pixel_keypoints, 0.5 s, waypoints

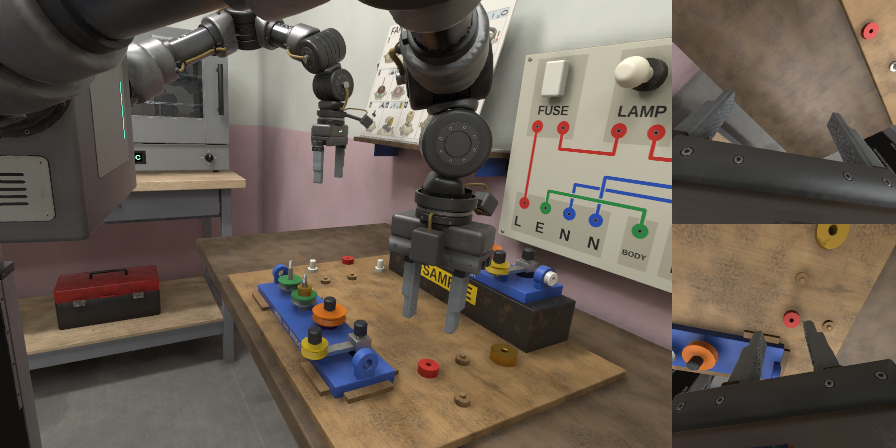R 117 111 504, -6 97 25, 79 20 -58, 45. L -17 -119 994, -5 97 25, -39 21 -89, 110. Camera 316, 5 -97 -26

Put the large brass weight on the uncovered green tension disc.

R684535569644652565695679565 L494351500480431500502422500
